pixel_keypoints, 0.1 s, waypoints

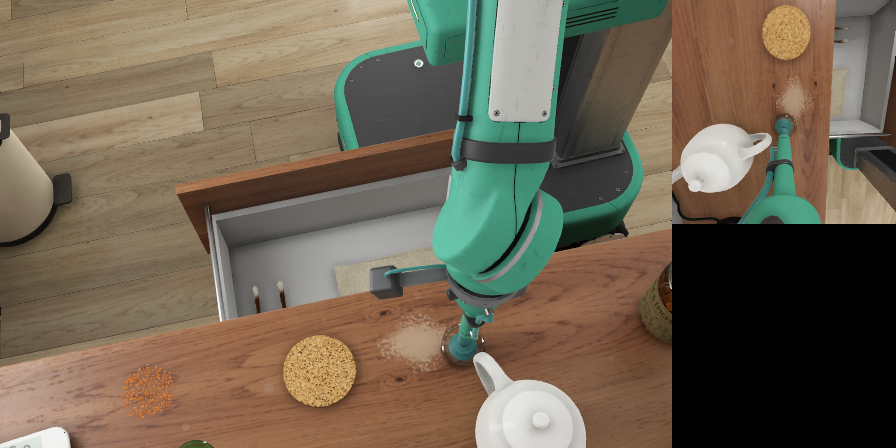R 145 141 885, 6 45 89, -30 -84 45, 0. Camera 1074, -7 -45 -89

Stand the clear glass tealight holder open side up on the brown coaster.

R633635516627698515621674515
